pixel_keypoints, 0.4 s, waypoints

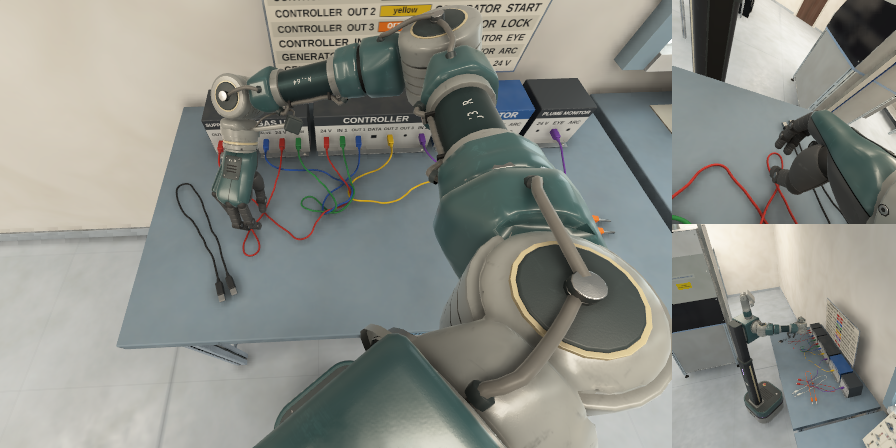R -158 -17 628, 11 56 82, -31 81 -50, 23, tips 15 27 124, 24 66 125, 6 65 125, -10 40 66, -21 39 60. Base. Head -37 60. Camera 1439, 0 -49 -87

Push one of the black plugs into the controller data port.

R367470453403518454379540460t500500500i500500500m500500500r500500500l500500500 B500500500 E500500
